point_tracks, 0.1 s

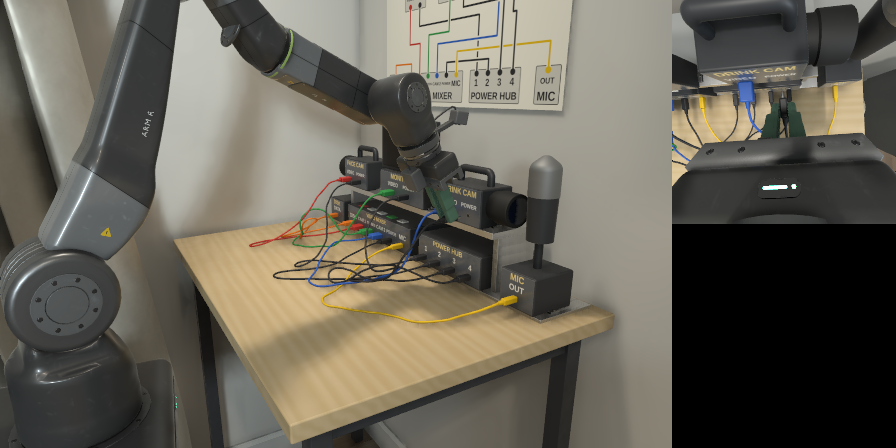R 198 -19 870, 43 79 43, 45 23 -86, 11. Base. Camera 375, -3 -96 -27
0: (422.6, 154.7, 0.819)
1: (440.8, 210.6, 0.884)
2: (452.0, 214.2, 0.857)
base: (0.000, 0.000, 0.000)

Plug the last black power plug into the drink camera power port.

0: (426.7, 155.0, 0.822)
1: (446.7, 211.0, 0.883)
2: (454.0, 213.4, 0.866)
